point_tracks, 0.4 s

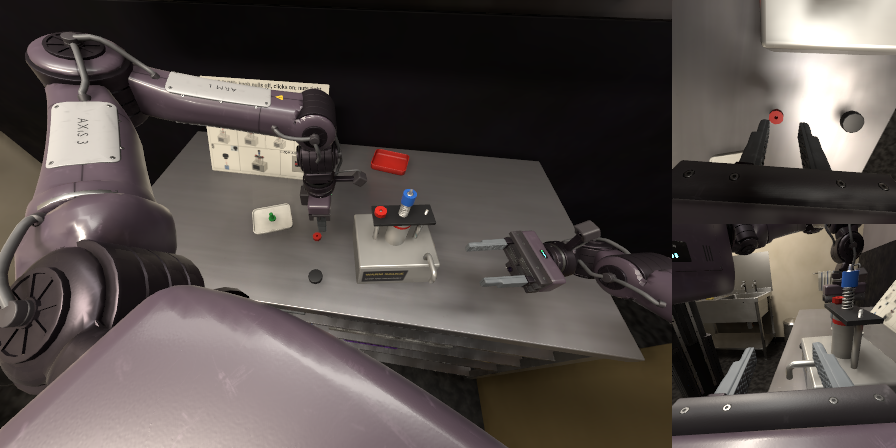R 280 77 467, -100 6 0, -5 -81 59, 64. L -34 -8 627, 0 59 81, -3 81 -59, 32. Base. Camera 605, 0 -59 -81
0: (541.4, 258.8, 0.466)
1: (488.7, 283.2, 0.442)
2: (471.2, 244.0, 0.491)
10: (319.2, 187.1, 0.530)
11: (321.2, 228.0, 0.612)
12: (322.4, 211.9, 0.642)
base: (0.000, 0.000, 0.000)

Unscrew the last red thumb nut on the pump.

0: (541.2, 258.9, 0.467)
1: (488.5, 283.4, 0.442)
2: (471.1, 244.2, 0.492)
10: (329.5, 177.8, 0.492)
11: (322.0, 219.5, 0.579)
12: (338.9, 209.1, 0.598)
